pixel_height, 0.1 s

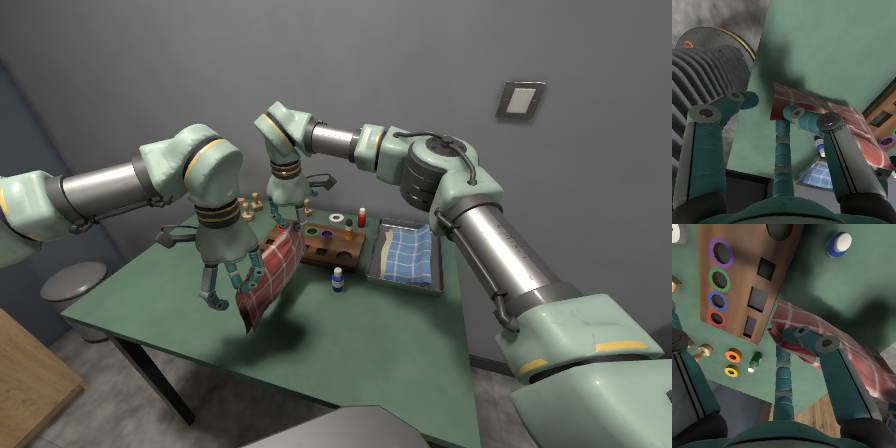R -101 365 519, -1 99 15, -39 13 -91, 72, tips 0 -114 125, 8 2 146, -9 4 146. L -177 367 328, -2 100 0, -60 -2 80, 23, tips 0 8 146, 35 -20 147, -8 -6 147. Base. Head -19 35. Camera 534, 0 57 82, 100 0 0

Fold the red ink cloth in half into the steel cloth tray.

R298210191504509504485t500500499i495500498m505498497 L240263189503509505485t500496498i501500500m504504498 B500500500
